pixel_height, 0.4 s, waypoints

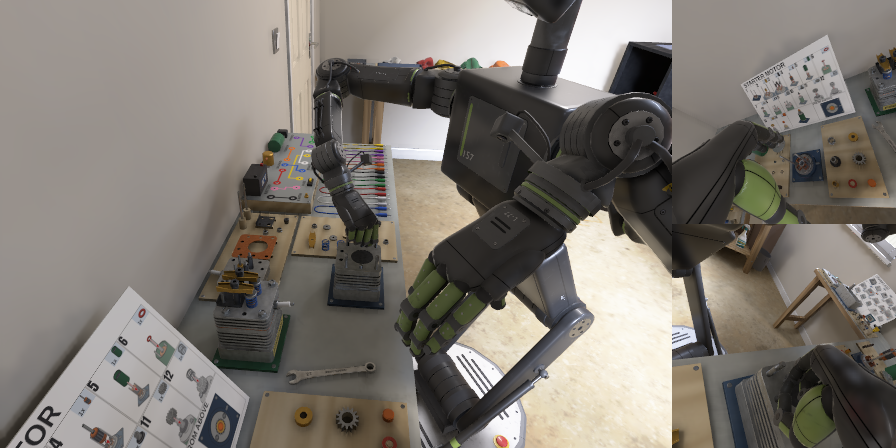R 73 560 735, 2 100 -3, 63 -4 -78, 0, tips 17 41 105, 20 51 106, 7 45 63, -10 43 56, -22 41 51. L 134 312 292, 0 100 0, 94 0 34, 96, tips 15 12 123, 21 -106 124, 4 -106 125, -13 -107 122, -28 -104 102. Base. Camera 652, 1 56 83, 100 -2 0

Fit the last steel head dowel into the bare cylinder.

R361249075501500500500t505526479i506476479m500500500r500500500l500500500 L452312339500500500500 B500500500
